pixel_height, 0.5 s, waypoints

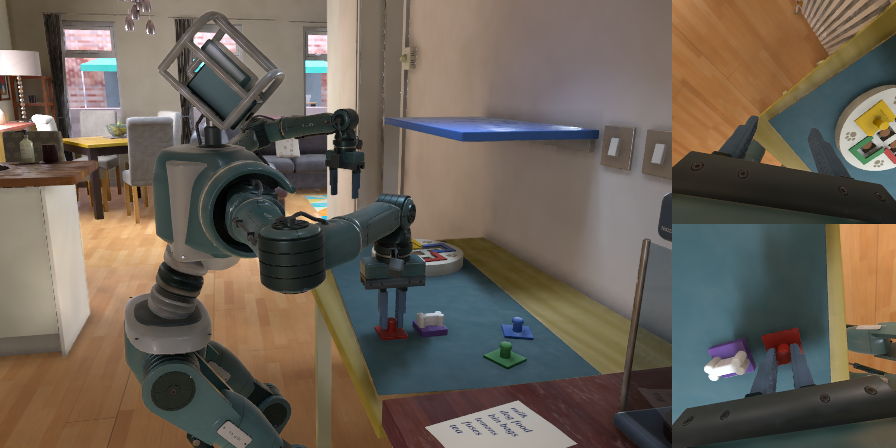R 104 422 942, 0 100 0, -98 0 -18, 19. L 25 299 1561, 0 100 0, 74 0 -67, 70. Base. Camera 459, 0 24 97, 100 0 0

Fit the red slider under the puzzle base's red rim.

R389299072500500500491 B500500500
